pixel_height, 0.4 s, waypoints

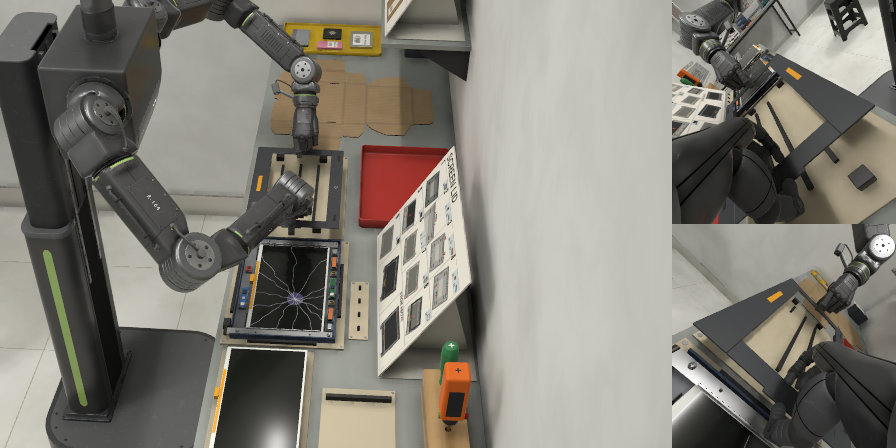R -74 1299 1556, 2 100 1, 3 -1 100, 12, tips 14 22 90, 15 56 92, 5 38 52, -9 36 47, -18 35 43. L -64 1295 1841, 2 100 1, 4 -1 100, 12, tips 14 -22 90, 14 -56 92, 5 -37 57, -9 -35 51, -18 -34 46. Base. Camera 1340, 1 64 77, 100 -2 0

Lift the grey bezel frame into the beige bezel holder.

R293227007501500499488t501505498i501492497m500500500r500499501l500500500 L300154011501499499496t500499499i501504499m500500500r500500500l500500500 B500500500
